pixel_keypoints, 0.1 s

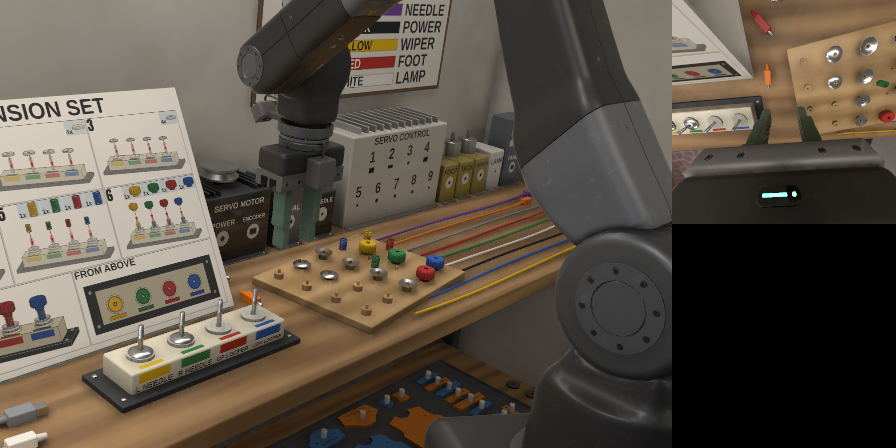R -55 14 1059, -12 93 34, 68 -18 71, 37. Base. Camera 492, 11 -93 -34

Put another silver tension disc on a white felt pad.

R489375541465508541494497539 B500500500
